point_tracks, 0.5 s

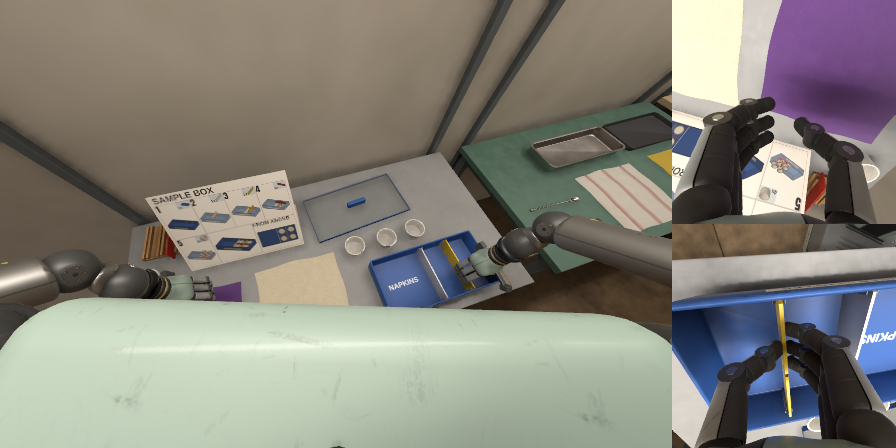R 444 168 777, -14 51 85, -94 20 -27, 0, tips 0 -8 144, 23 7 146, 0 7 146, -23 7 146. L -393 214 659, 11 41 90, -90 44 -9, 22, tips 0 21 144, 23 -19 146, 0 -19 146, -23 -19 146. Base. Camera 823, 0 -47 -88
0: (489.6, 258.9, 0.675)
1: (466.8, 271.3, 0.779)
2: (462.2, 272.8, 0.774)
3: (0.000, -0.008, 0.144)
4: (0.023, 0.007, 0.146)
5: (0.000, 0.007, 0.146)
6: (-0.023, 0.007, 0.146)
10: (167.8, 290.6, 0.550)
11: (193.2, 299.9, 0.657)
12: (206.8, 293.2, 0.660)
13: (0.000, 0.021, 0.144)
14: (0.023, -0.019, 0.146)
15: (0.000, -0.019, 0.146)
16: (-0.023, -0.019, 0.146)
base: (0.000, 0.000, 0.000)

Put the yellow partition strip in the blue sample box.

0: (488.1, 260.5, 0.682)
1: (465.6, 272.3, 0.787)
2: (461.1, 273.8, 0.781)
3: (0.000, 0.020, 0.126)
4: (0.023, -0.010, 0.137)
5: (0.000, -0.010, 0.137)
6: (-0.023, -0.011, 0.136)
10: (167.7, 290.9, 0.550)
11: (193.0, 300.2, 0.656)
12: (206.8, 293.4, 0.660)
